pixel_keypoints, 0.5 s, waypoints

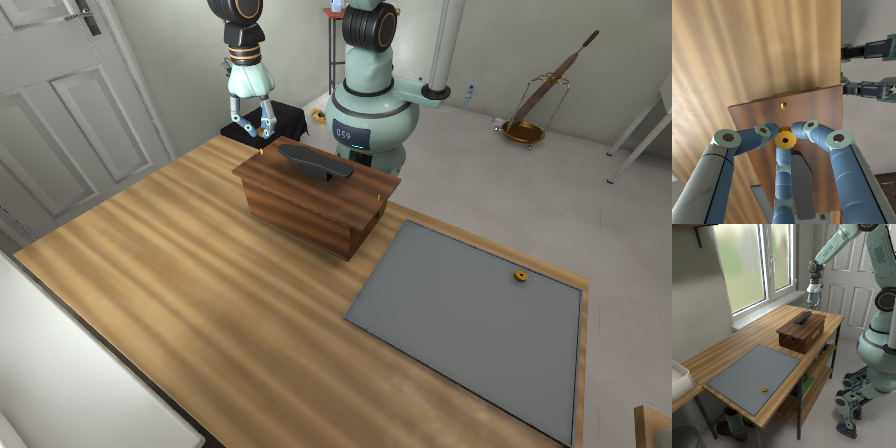R -178 -222 709, 0 70 72, 96 -21 20, 18, tips 0 -16 146, 15 9 146, -16 9 146. Base. Camera 561, 1 -69 -72

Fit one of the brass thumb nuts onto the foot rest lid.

R414296532418372530428370526t500509496i485492492m513494493 B500500500
